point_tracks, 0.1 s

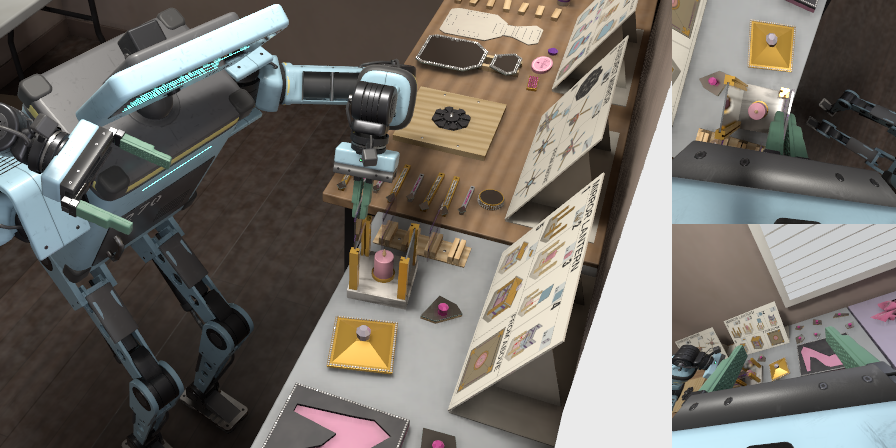R -263 -44 1103, 91 40 4, -31 76 -57, 110. L 45 -24 1512, -11 92 38, -96 -19 19, 4. Base. Camera 1196, 0 -73 -68
0: (61.0, 155.2, 1.098)
1: (163.0, 156.9, 1.140)
2: (120.3, 227.1, 1.066)
10: (367.0, 149.0, 1.466)
11: (352.9, 208.9, 1.514)
12: (365.2, 211.3, 1.510)
base: (0.000, 0.000, 0.000)

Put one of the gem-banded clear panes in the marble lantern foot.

10: (366.9, 153.8, 1.474)
11: (353.7, 213.4, 1.521)
12: (364.2, 215.5, 1.517)
